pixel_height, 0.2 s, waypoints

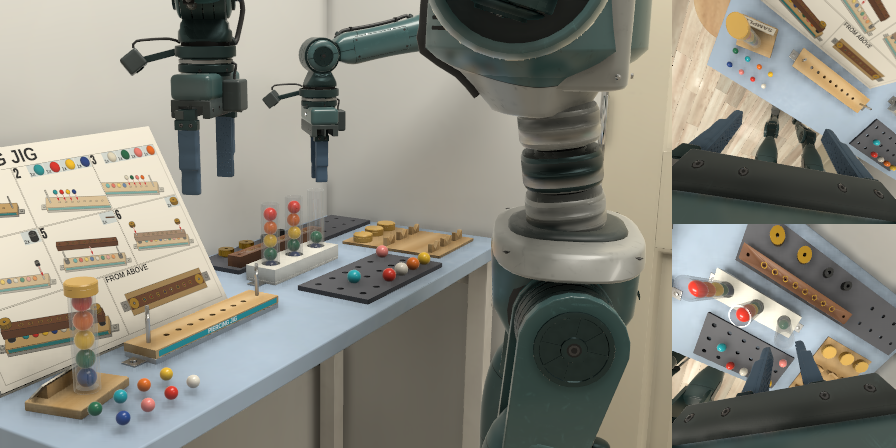R -29 270 1553, 0 100 0, -20 0 98, 32. L -150 181 1029, 0 100 0, 20 0 98, 110. Base. Camera 431, 0 23 97, 100 0 0

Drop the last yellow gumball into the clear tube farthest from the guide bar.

R338170168500500500503 L209174250 B500500500
